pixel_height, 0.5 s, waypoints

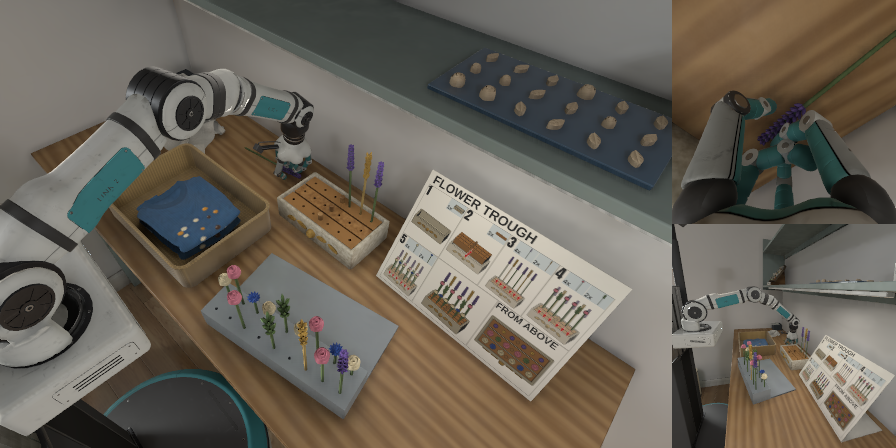R -124 828 928, -14 97 18, 62 -6 78, 36, tips 0 -28 146, -10 3 116, 15 20 148, -14 20 148, 21 7 90. Base. Camera 847, 1 76 65, 100 -2 0

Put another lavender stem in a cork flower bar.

R289168020510497507501t500502499i498501495m501501499r499502499l499500503 B500500500
